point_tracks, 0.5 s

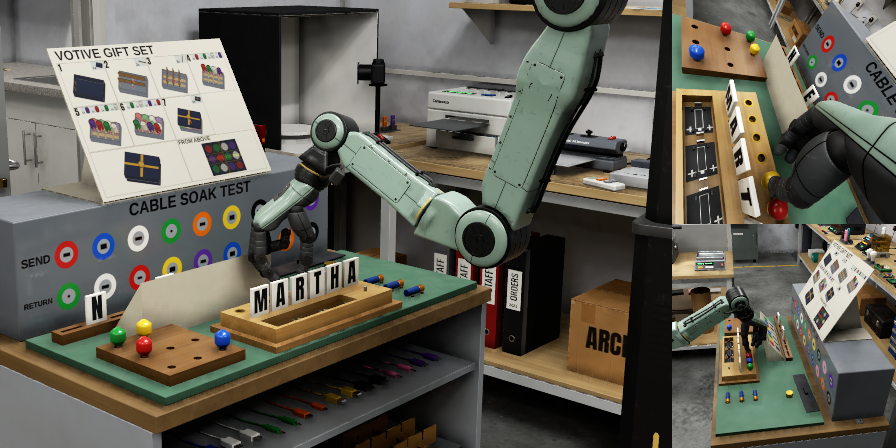R -88 85 1920, 15 96 24, -99 16 -3, 30, tips 19 31 148, 30 80 150, 8 80 150, -13 48 79. Base. Camera 627, 1 -97 -24
0: (275.3, 205.9, 1.891)
1: (299.8, 268.1, 1.921)
2: (272.5, 272.6, 1.920)
3: (0.019, 0.031, 0.148)
4: (0.030, 0.080, 0.150)
5: (0.008, 0.080, 0.150)
6: (-0.013, 0.048, 0.079)
base: (0.000, 0.000, 0.000)

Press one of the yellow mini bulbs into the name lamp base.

0: (275.3, 204.6, 1.891)
1: (299.3, 267.1, 1.920)
2: (273.0, 271.4, 1.919)
3: (0.021, 0.034, 0.149)
6: (-0.013, 0.048, 0.080)
